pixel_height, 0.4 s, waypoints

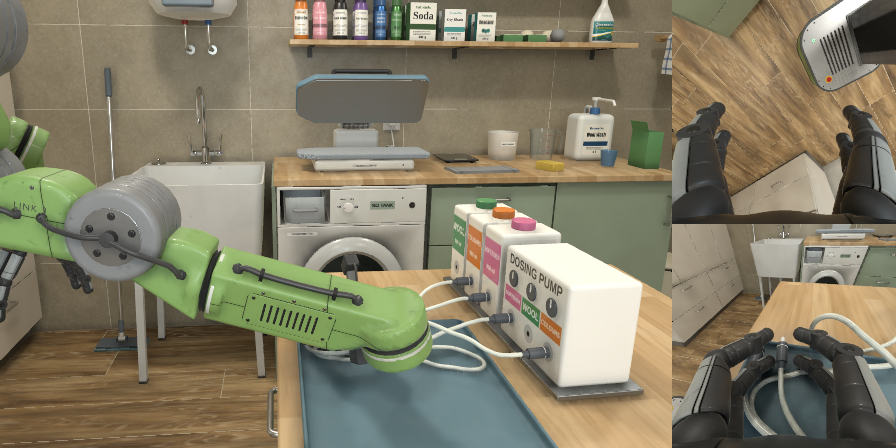R -8 364 806, -29 36 89, 95 0 31, 21, tips 19 -19 147, 18 18 147, -18 19 147, -18 -19 147. L -493 365 893, 0 100 0, -58 0 -81, 126, tips 18 74 147, 18 -74 147, -18 -74 147, -18 74 147. Base. Camera 400, 0 26 97, 100 -1 0

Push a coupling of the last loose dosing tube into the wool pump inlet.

R328318036501503500501t500500501i500500500m500500500r500499501 L039296035 B500500500
